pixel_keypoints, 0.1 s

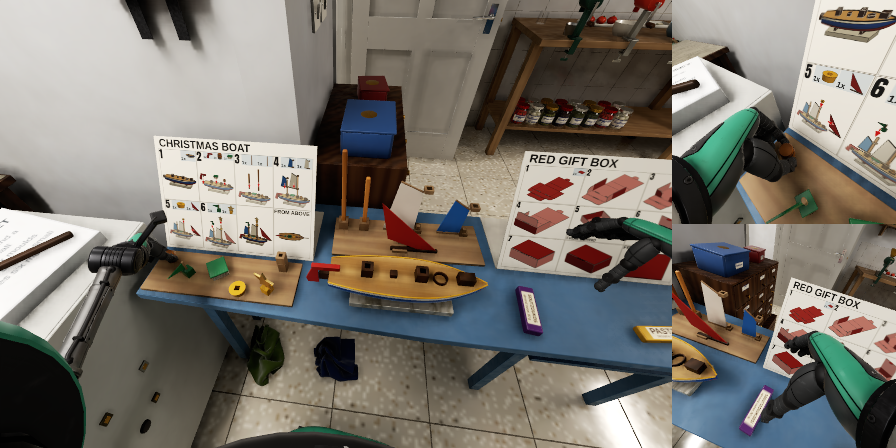R 476 62 533, -41 53 74, 11 -78 62, 96, tips 15 -12 123, 21 106 124, 4 106 125, -13 107 122, -28 104 102. L -439 78 738, 21 37 91, 80 46 -37, 11, tips 15 -26 124, 16 -61 126, 6 -44 70, -10 -41 62, -21 -39 56. Base. Head 12 45. Camera 631, -1 -68 -73

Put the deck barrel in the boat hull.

R830497500t500500500i500500500m500500500r500500500l500500500 L294511471337538477332533472t501486497i502513496m500500497r500500497l500500498 B500500500
